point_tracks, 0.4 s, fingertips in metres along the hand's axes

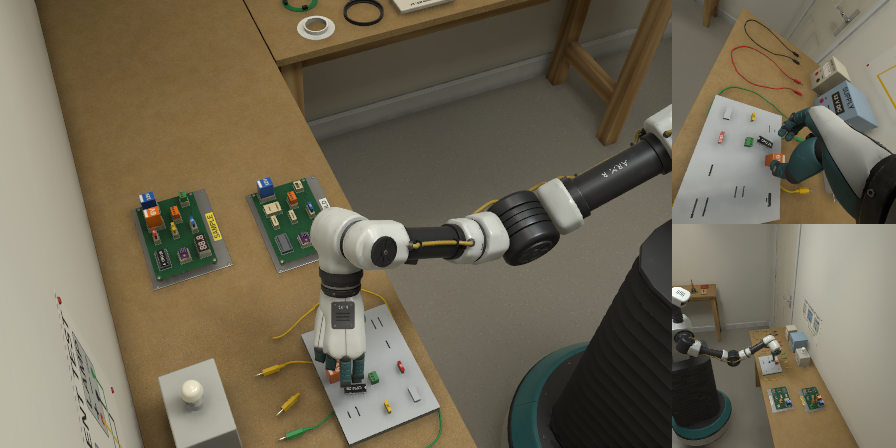R 21 215 1161, -2 59 81, 3 81 -59, 40, tips 15 20 124, 23 74 125, 6 74 126, -10 40 66, -21 40 59. Base. Camera 1140, -1 -60 -80
0: (351.3, 322.2, 1.064)
1: (347.8, 341.8, 1.179)
2: (349.1, 376.4, 1.144)
3 thumb: (0.015, 0.020, 0.124)
4 index: (0.023, 0.074, 0.125)
5 middle: (0.006, 0.074, 0.126)
6 ring: (-0.010, 0.040, 0.066)
7 little: (-0.021, 0.040, 0.059)
base: (0.000, 0.000, 0.000)

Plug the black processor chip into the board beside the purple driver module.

0: (355.5, 340.9, 1.066)
1: (352.5, 359.5, 1.180)
2: (355.9, 394.3, 1.144)
4 index: (0.023, 0.075, 0.125)
